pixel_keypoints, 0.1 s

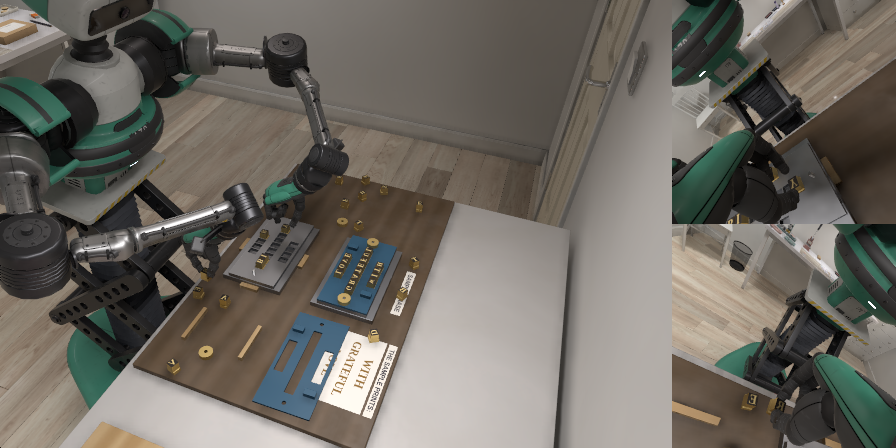R -264 92 1092, -3 77 63, -86 -34 38, 3, tips 15 34 124, 16 59 125, 6 44 68, -10 40 60, -21 40 54. L -114 -8 1217, -3 78 63, 94 24 -25, 10, tips 15 -29 124, 15 -66 126, 6 -43 72, -10 -40 62, -21 -39 58. Base. Camera 832, 3 -77 -63

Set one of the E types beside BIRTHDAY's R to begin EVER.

R362481487374554488367548487t501511496i501488496m500500498r500501498l500500499 L454414504460482505451479502t500500500i500500500m500500501r500501502l500500502 B500500500
